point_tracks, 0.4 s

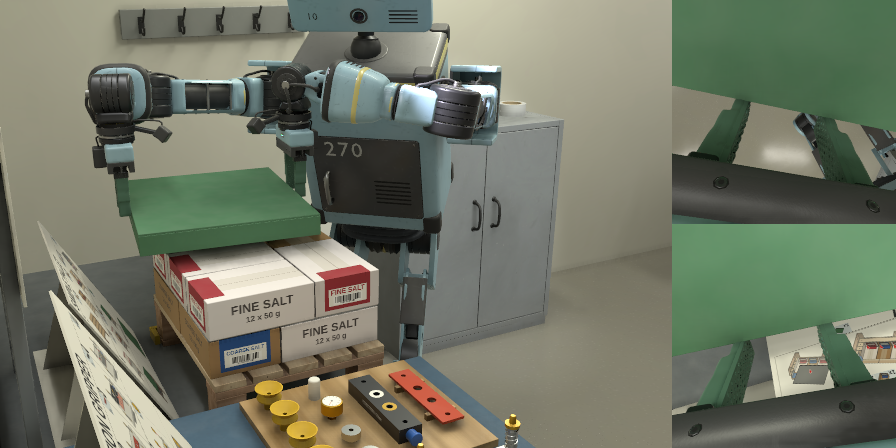R -397 -35 1410, 1 95 30, 32 28 -90, 55. L -81 -75 1518, 1 95 31, -33 -29 90, 56. Base. Camera 1453, -1 -95 -31
0: (116.3, 140.9, 1.374)
1: (121.3, 199.2, 1.444)
2: (124.1, 209.5, 1.376)
10: (293.1, 126.6, 1.481)
11: (289.5, 181.2, 1.552)
12: (299.9, 190.3, 1.484)
base: (0.000, 0.000, 0.000)

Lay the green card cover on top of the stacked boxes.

0: (120.3, 140.3, 1.373)
1: (126.9, 198.6, 1.444)
2: (129.9, 208.7, 1.376)
10: (291.8, 125.8, 1.481)
11: (286.4, 180.6, 1.550)
12: (296.8, 189.7, 1.482)
base: (0.013, 0.009, 0.016)
